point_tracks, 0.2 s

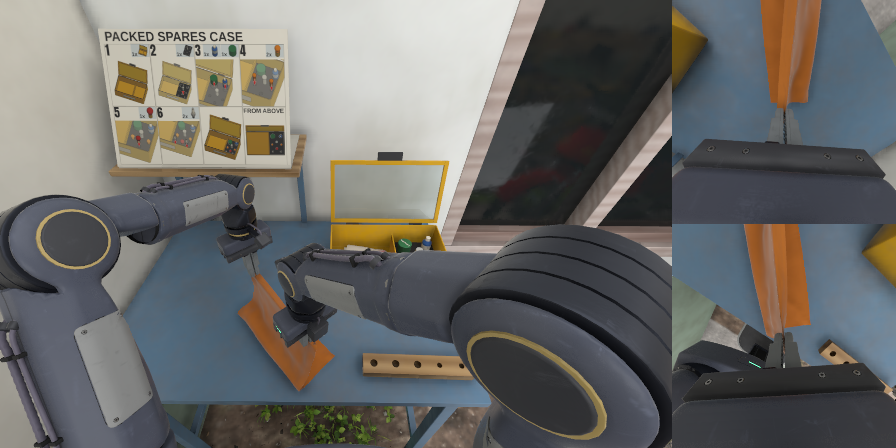R -61 231 577, -8 72 69, 77 -40 51, 2. L -206 115 707, 2 81 59, -77 39 -51, 2. Base. Head 0 41. Camera 697, 0 -75 -66
0: (305.5, 306.1, 0.495)
1: (300.3, 340.0, 0.572)
2: (309.4, 333.4, 0.583)
10: (242.2, 231.1, 0.637)
11: (248.3, 271.3, 0.702)
12: (256.4, 267.1, 0.713)
base: (0.000, 0.000, 0.000)
head: (0.001, 0.722)

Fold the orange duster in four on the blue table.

0: (299.9, 303.2, 0.478)
1: (295.9, 338.3, 0.555)
2: (305.1, 331.5, 0.566)
10: (235.4, 227.2, 0.619)
11: (242.6, 268.7, 0.684)
12: (251.3, 264.1, 0.696)
